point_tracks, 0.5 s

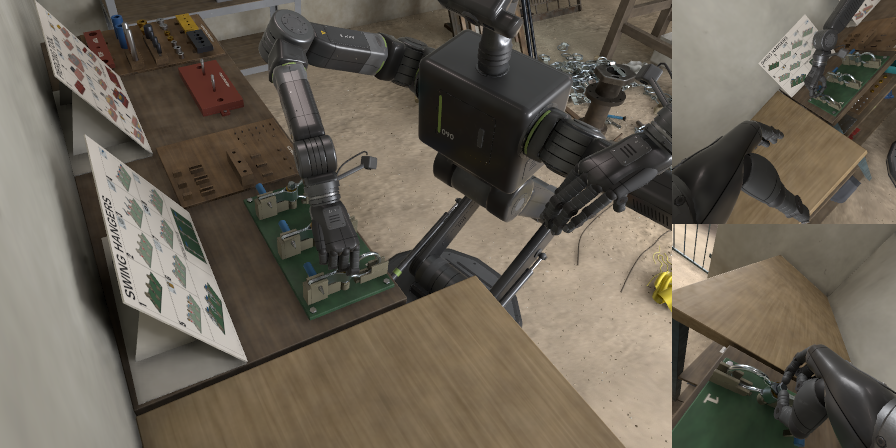R 15 85 1043, 1 76 65, 36 60 -71, 2, tips 16 34 107, 19 58 109, 7 45 63, -10 43 56, -22 42 51. L 370 -20 806, -2 70 71, 98 -14 16, 96, tips 15 12 123, 21 -106 124, 4 -106 125, -13 -107 122, -28 -104 102. Base. Camera 861, 2 -71 -71
0: (342.6, 219.4, 0.965)
1: (340.7, 263.3, 1.051)
2: (344.9, 270.8, 1.035)
3: (0.016, 0.034, 0.107)
4: (0.019, 0.058, 0.109)
5: (0.007, 0.045, 0.063)
6: (-0.010, 0.043, 0.056)
7: (-0.022, 0.042, 0.051)
10: (614.5, 144.8, 0.721)
11: (618.2, 204.6, 0.816)
12: (548.0, 215.3, 0.797)
13: (0.015, 0.012, 0.123)
14: (0.021, -0.106, 0.124)
15: (0.004, -0.106, 0.125)
16: (-0.013, -0.107, 0.122)
17: (-0.028, -0.104, 0.102)
base: (0.000, 0.000, 0.000)

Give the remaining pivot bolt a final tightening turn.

0: (341.9, 219.8, 0.963)
1: (339.4, 263.2, 1.050)
2: (345.8, 271.0, 1.034)
3: (0.016, 0.032, 0.107)
4: (0.019, 0.059, 0.109)
5: (0.007, 0.044, 0.063)
7: (-0.021, 0.041, 0.051)
10: (614.6, 144.8, 0.721)
11: (618.2, 204.6, 0.815)
12: (548.1, 215.2, 0.796)
